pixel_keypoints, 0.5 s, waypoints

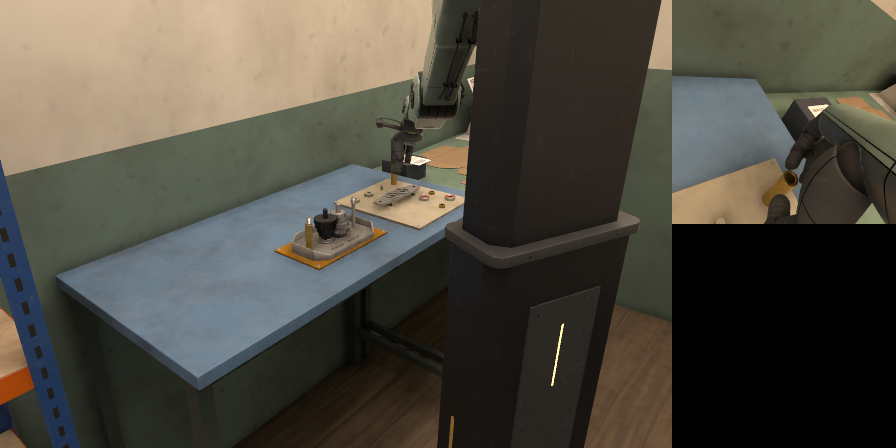R 184 -165 1725, -12 91 40, 4 -40 91, 19, tips 22 29 128, 23 83 130, 8 52 89, -13 48 80. Base. Camera 593, -2 -91 -40

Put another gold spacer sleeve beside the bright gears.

R563365500557422502557419497t500505500i500496500m500500500r500500500 B500500500
